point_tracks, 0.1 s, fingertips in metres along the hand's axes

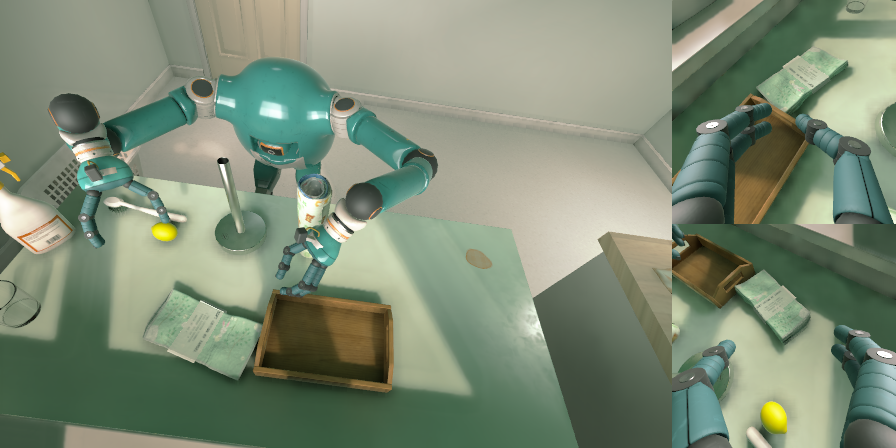R -426 8 634, 29 92 25, -85 37 -38, 109, tips 0 -64 145, 12 62 147, -12 62 147. L -105 120 638, -68 70 22, -47 -65 59, 26, tips 0 22 146, 12 -21 147, -12 -21 147. Camera 1511, 10 -60 -80
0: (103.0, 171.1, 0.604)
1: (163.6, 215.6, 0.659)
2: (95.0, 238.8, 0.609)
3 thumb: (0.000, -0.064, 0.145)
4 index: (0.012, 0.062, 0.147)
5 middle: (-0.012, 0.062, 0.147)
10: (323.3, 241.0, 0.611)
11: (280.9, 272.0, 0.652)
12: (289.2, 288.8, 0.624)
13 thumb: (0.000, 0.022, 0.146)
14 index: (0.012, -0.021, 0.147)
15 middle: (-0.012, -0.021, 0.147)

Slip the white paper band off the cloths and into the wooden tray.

0: (113.6, 176.4, 0.600)
1: (169.5, 224.7, 0.655)
2: (99.8, 242.2, 0.613)
4 index: (0.012, 0.063, 0.146)
5 middle: (-0.012, 0.063, 0.146)
10: (305.1, 257.3, 0.616)
11: (264.8, 287.4, 0.657)
12: (269.0, 301.7, 0.630)
13 thumb: (0.000, 0.014, 0.144)
14 index: (0.012, -0.016, 0.146)
15 middle: (-0.012, -0.016, 0.146)
